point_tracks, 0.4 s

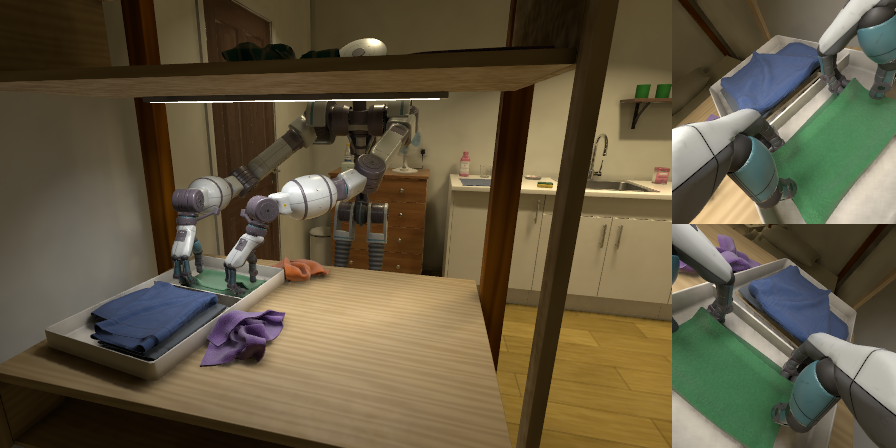R -485 171 1302, 10 86 49, -21 50 -84, 39, tips 21 28 153, 30 88 154, 6 86 155. L -294 192 1234, 10 86 49, 59 -45 67, 37, tips 21 -29 153, 30 -86 155, 6 -86 154. Base. Camera 1383, 0 -96 -27
0: (183.2, 243.5, 1.243)
1: (198.0, 267.7, 1.326)
2: (189.0, 278.1, 1.277)
3: (0.021, 0.028, 0.153)
4: (0.030, 0.088, 0.154)
5: (0.006, 0.086, 0.155)
10: (236.3, 251.4, 1.175)
11: (251.1, 277.1, 1.253)
12: (238.0, 286.8, 1.215)
13: (0.021, -0.029, 0.153)
14: (0.030, -0.086, 0.155)
15: (0.006, -0.086, 0.154)
base: (0.000, 0.000, 0.000)

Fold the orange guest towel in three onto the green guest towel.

0: (183.1, 243.2, 1.243)
1: (198.0, 267.5, 1.326)
2: (189.1, 277.8, 1.277)
3: (0.021, 0.029, 0.153)
4: (0.030, 0.087, 0.154)
5: (0.006, 0.087, 0.155)
14: (0.030, -0.087, 0.154)
15: (0.006, -0.087, 0.154)
